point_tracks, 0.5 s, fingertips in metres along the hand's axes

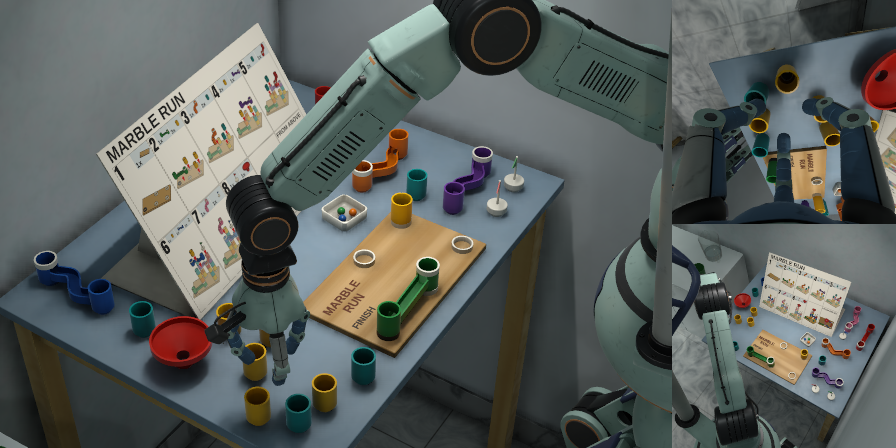R -86 181 1484, 1 76 65, -29 -61 73, 48, tips 0 -32 146, 28 16 147, -28 16 146. Base. Camera 1202, -1 -76 -65
0: (266.6, 293.1, 1.406)
1: (277.8, 375.8, 1.459)
2: (265.1, 340.0, 1.509)
3 thumb: (0.000, -0.032, 0.146)
4 index: (0.028, 0.016, 0.147)
5 middle: (-0.028, 0.016, 0.146)
base: (0.000, 0.000, 0.000)

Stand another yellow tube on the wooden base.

0: (248.6, 311.9, 1.402)
1: (259.9, 394.0, 1.455)
2: (247.3, 357.3, 1.505)
3 thumb: (0.000, -0.033, 0.146)
4 index: (0.029, 0.016, 0.147)
